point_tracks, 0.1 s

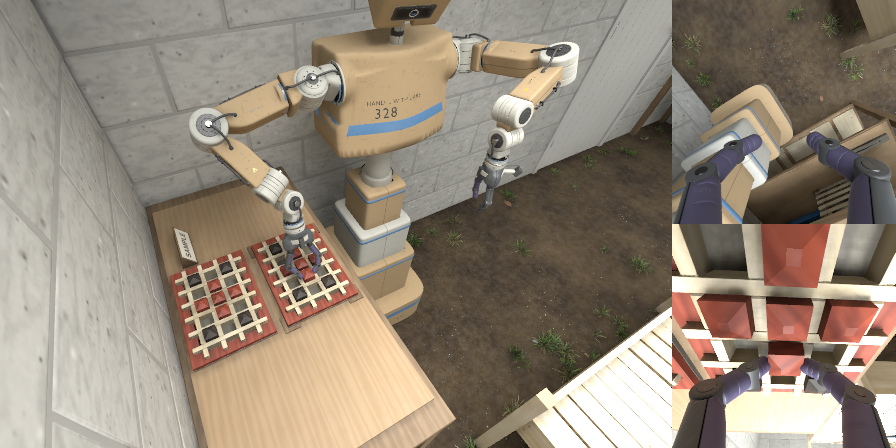R -88 146 1037, 18 88 43, 88 -34 33, 28, tips 0 -21 145, 0 24 146. L 455 -73 1095, -1 68 73, -2 73 -68, 45, tips 0 31 146, 0 -31 146. Base. Camera 1718, 1 -69 -73
0: (296.6, 236.9, 0.985)
1: (298.5, 274.4, 1.029)
2: (313.0, 268.1, 1.045)
3: (0.000, -0.021, 0.145)
4: (0.000, 0.024, 0.146)
10: (490.0, 170.4, 1.007)
11: (479.9, 207.4, 1.072)
12: (474.6, 193.4, 1.117)
13: (0.000, 0.031, 0.146)
14: (0.000, -0.031, 0.146)
base: (0.000, 0.000, 0.000)

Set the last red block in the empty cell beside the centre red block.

0: (296.5, 238.1, 0.988)
1: (300.6, 274.4, 1.034)
2: (310.7, 270.1, 1.045)
3: (0.000, -0.003, 0.139)
4: (0.000, -0.004, 0.135)
